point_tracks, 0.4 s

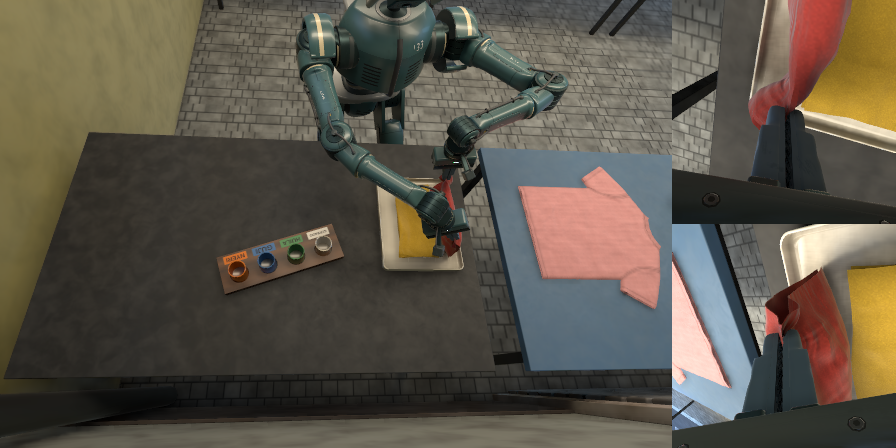R 335 33 976, 51 35 78, -86 23 46, 2. L 338 -149 1053, 10 40 91, -100 5 8, 2. Base. Camera 1796, 8 -41 -91
0: (441.6, 219.7, 0.882)
1: (457.1, 233.8, 0.971)
2: (449.2, 235.4, 0.981)
10: (454.4, 151.3, 0.944)
11: (442.1, 174.6, 1.054)
12: (449.3, 174.2, 1.052)
base: (0.000, 0.000, 0.000)

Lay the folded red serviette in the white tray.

0: (426.6, 224.7, 0.908)
1: (435.4, 239.7, 1.008)
2: (427.1, 240.8, 1.015)
10: (430.9, 160.3, 0.981)
11: (421.1, 182.0, 1.091)
12: (428.7, 181.5, 1.089)
